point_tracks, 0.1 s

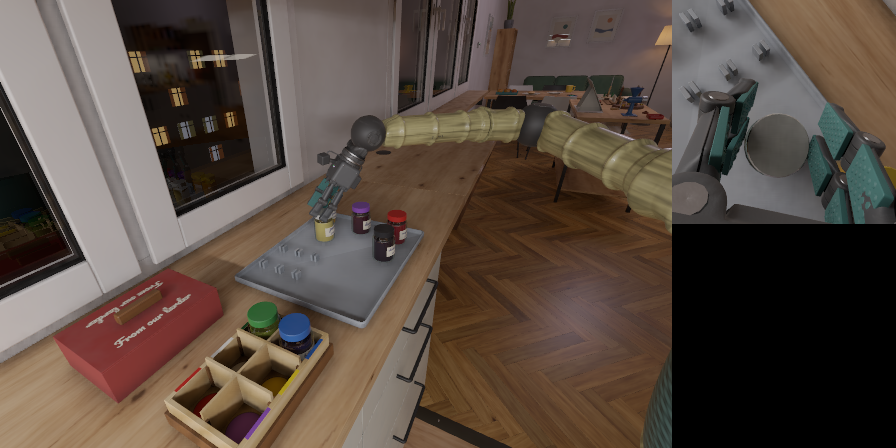R -45 -43 871, -54 78 31, -15 -46 88, 53. Base. Camera 1363, -4 -89 -46
0: (342.7, 169.9, 0.833)
1: (319.8, 212.8, 0.838)
2: (317.0, 201.5, 0.903)
base: (0.000, 0.000, 0.000)

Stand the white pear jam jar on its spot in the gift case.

0: (342.6, 169.9, 0.833)
1: (319.4, 211.2, 0.847)
2: (317.3, 202.9, 0.894)
